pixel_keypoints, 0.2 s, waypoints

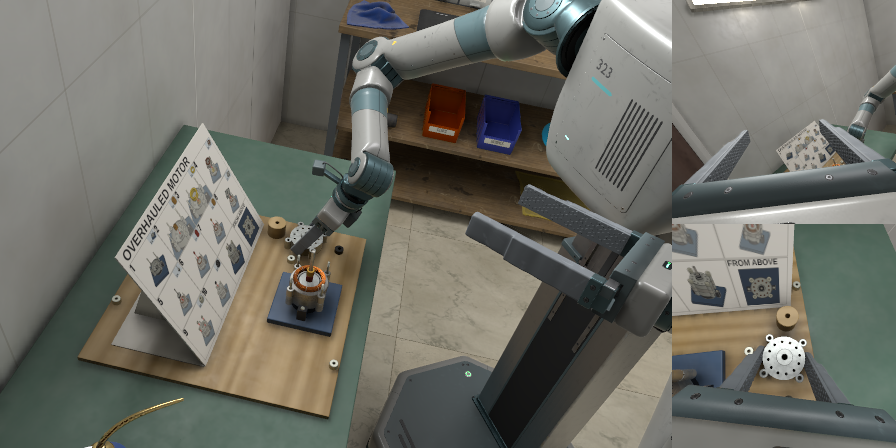R -65 30 1325, -51 48 71, 42 -58 69, 72. L 180 -12 624, -76 -47 45, 60 -24 76, 128. Base. Camera 1783, 13 -72 -68

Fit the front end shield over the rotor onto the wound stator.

R497478499461535502478502496 L782567500696459500641507500 B500500500
